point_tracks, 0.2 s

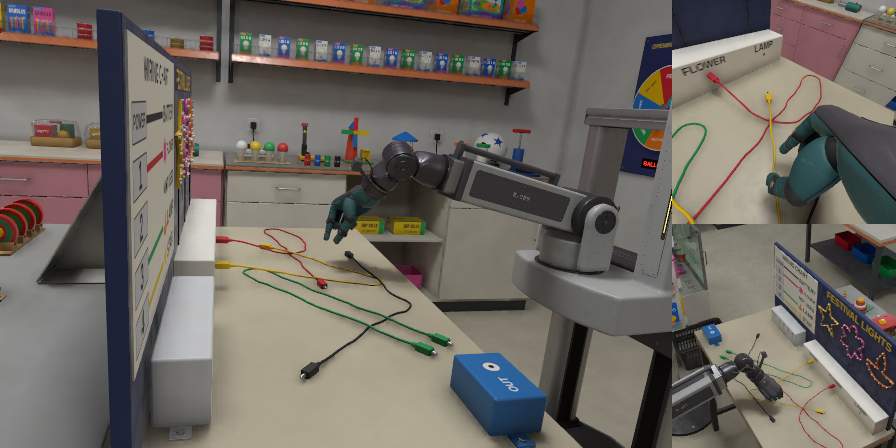R -8 28 1156, -38 92 -12, -52 -10 85, 13, tips 15 25 122, 15 70 123, 6 36 87, -9 31 78, -18 32 70. Base. Camera 363, 7 -97 -23
0: (351.3, 187.9, 1.171)
1: (335.1, 236.3, 1.142)
2: (327.8, 234.5, 1.170)
3: (0.015, 0.025, 0.122)
4: (0.015, 0.070, 0.123)
5: (0.006, 0.036, 0.087)
6: (-0.009, 0.031, 0.078)
7: (-0.018, 0.032, 0.070)
base: (0.000, 0.000, 0.000)

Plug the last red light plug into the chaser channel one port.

0: (340.4, 188.4, 1.162)
1: (332.4, 237.9, 1.122)
2: (321.1, 236.9, 1.142)
3: (0.014, 0.025, 0.122)
